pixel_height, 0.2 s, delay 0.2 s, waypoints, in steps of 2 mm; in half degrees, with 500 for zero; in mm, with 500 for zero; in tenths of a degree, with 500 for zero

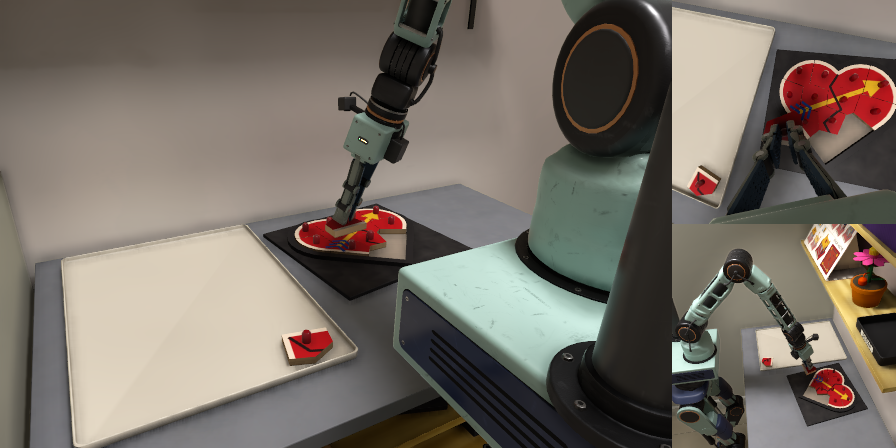R 23 332 803, -30 94 16, 51 2 86, 12. Base. Camera 1227, 1 41 91, 100 -2 0

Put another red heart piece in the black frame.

R382203441502440500494 B501500500
